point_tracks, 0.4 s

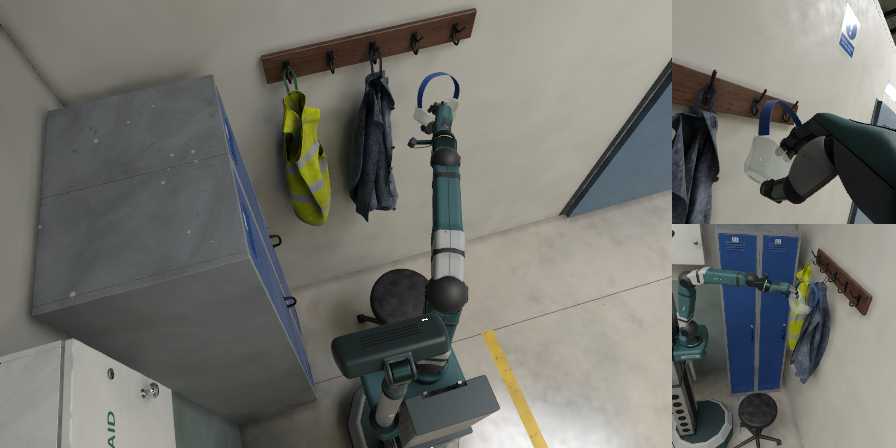R 285 -325 1361, -21 -25 95, 44 -89 -14, 38, tips 16 14 124, 21 66 126, 5 68 125. Camera 2638, -5 -51 -86
0: (445.6, 117.5, 1.248)
1: (423.9, 125.3, 1.365)
2: (432.8, 107.6, 1.357)
3: (0.016, 0.014, 0.124)
4: (0.021, 0.066, 0.126)
5: (0.005, 0.068, 0.125)

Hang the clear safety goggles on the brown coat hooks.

0: (443.0, 104.6, 1.222)
1: (424.6, 107.5, 1.338)
2: (430.5, 93.4, 1.326)
3: (0.018, 0.040, 0.119)
4: (0.020, 0.048, 0.120)
5: (0.004, 0.059, 0.122)
